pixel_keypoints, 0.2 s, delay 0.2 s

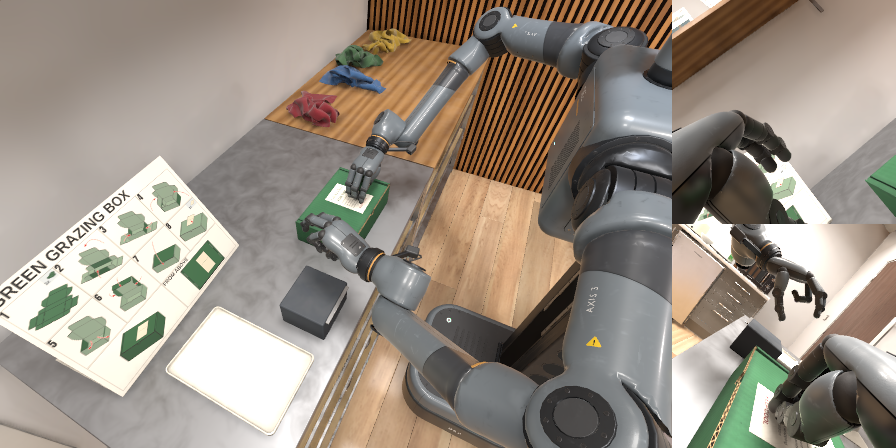R 68 -76 962, -26 89 38, -42 25 -87, 0, tips 16 50 120, 24 53 125, 6 52 123, -13 52 121. L -32 34 749, -56 14 82, 54 81 23, 62, tips 17 -8 124, 27 -86 125, 6 -86 125, -13 -40 66. Base. Camera 1555, -1 -67 -75

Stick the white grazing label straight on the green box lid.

R540373482529436486526438486t501482503i501512500m500515502r498517501 L517513503494547503472498502t500500500i500500500m500500500r500500500 B500500501
